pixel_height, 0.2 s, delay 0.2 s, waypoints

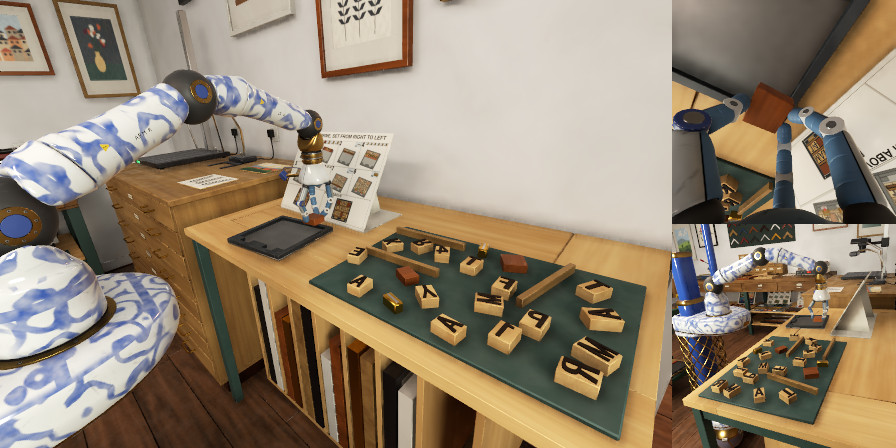R -76 310 896, 1 100 1, 63 -1 78, 35, tips 0 -50 147, 12 7 148, -11 7 148. Base. Camera 372, -3 36 93, 100 7 0

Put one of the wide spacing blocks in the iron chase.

R318221034503501498485t500505499i500498500m502496498
